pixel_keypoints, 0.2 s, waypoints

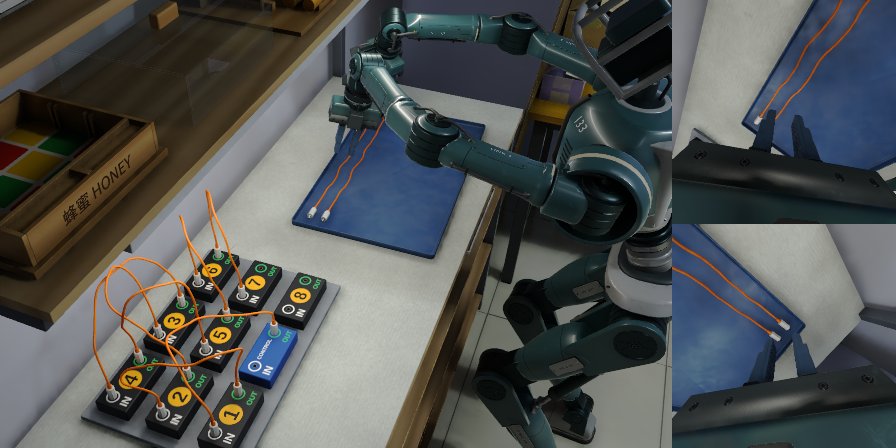R 110 -371 1864, -13 52 84, -55 -75 38, 24. L 20 -177 1640, -22 78 59, 97 16 16, 24. Base. Camera 1882, 0 -76 -65

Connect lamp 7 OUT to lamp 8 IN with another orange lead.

R548252503548305506536290505 L517331503513404495495397497 B500500500
